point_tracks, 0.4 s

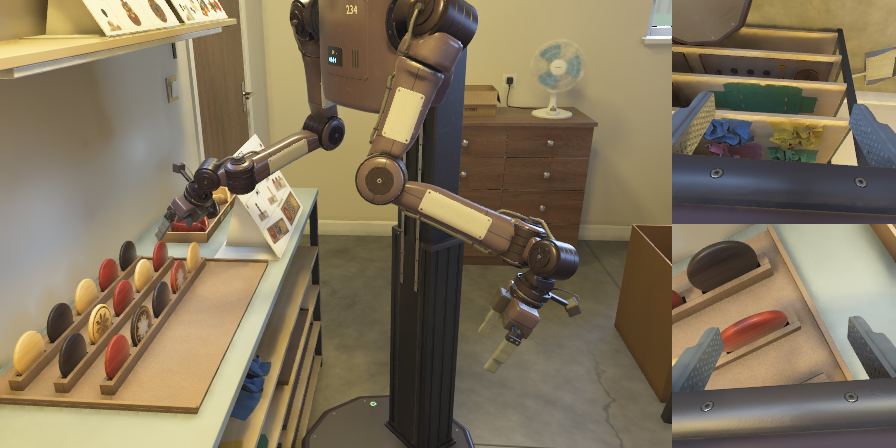R -426 11 1537, -57 63 53, 45 -30 84, 102. L 289 232 1097, -43 81 39, -13 37 -92, 110. Base. Camera 696, -2 -93 -37
0: (194.0, 197.3, 1.473)
1: (157.9, 234.2, 1.485)
2: (189.5, 220.2, 1.588)
10: (523.6, 297.2, 1.050)
11: (491.9, 366.2, 1.037)
12: (484.3, 327.2, 1.157)
base: (0.000, 0.000, 0.000)

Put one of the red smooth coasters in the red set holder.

0: (195.2, 197.6, 1.467)
1: (159.7, 236.4, 1.473)
2: (187.0, 219.7, 1.579)
10: (523.4, 297.2, 1.050)
11: (491.8, 366.1, 1.037)
12: (484.2, 327.2, 1.157)
